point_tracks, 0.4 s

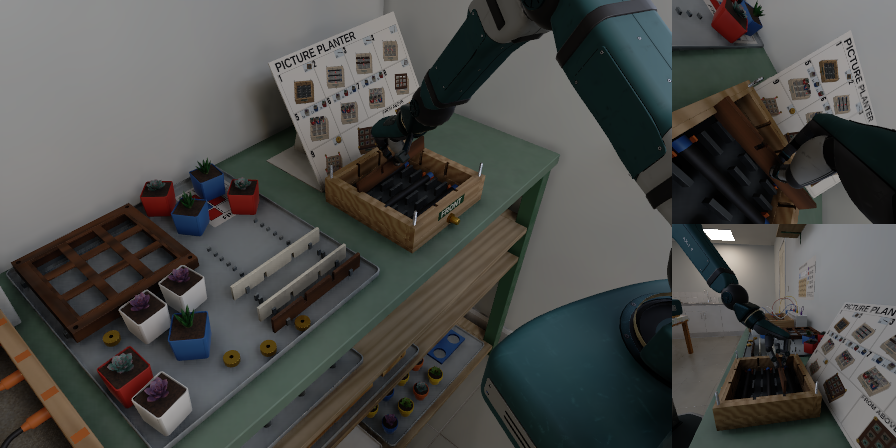R 123 -141 1149, 22 54 81, -70 -49 52, 0, tips 16 38 124, 16 54 126, 7 45 62. Base. Camera 730, -1 -76 -65
0: (384.4, 118.5, 1.051)
1: (395.9, 159.6, 1.144)
2: (388.9, 155.6, 1.154)
3: (0.016, 0.038, 0.124)
4: (0.016, 0.054, 0.126)
5: (0.007, 0.045, 0.062)
base: (0.000, 0.000, 0.000)

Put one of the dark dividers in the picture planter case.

0: (384.1, 120.6, 1.054)
1: (395.7, 161.5, 1.146)
2: (388.7, 157.5, 1.156)
3: (0.017, 0.046, 0.122)
4: (0.018, 0.047, 0.124)
